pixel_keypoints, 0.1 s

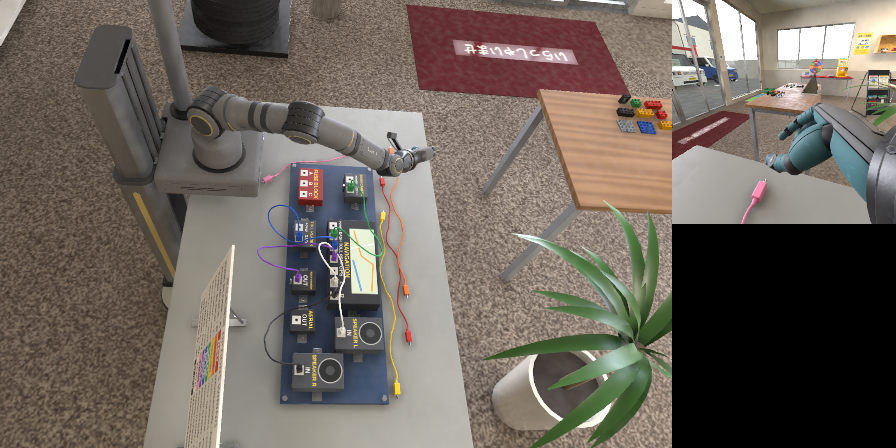R 275 -239 1441, 11 -31 95, 99 -3 -13, 16, tips 13 20 104, 13 59 106, 5 37 62. Base. Camera 1184, 11 -51 -85

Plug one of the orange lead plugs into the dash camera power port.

R569405516557393513569394517t500500500i500500500m500500500 B500500500
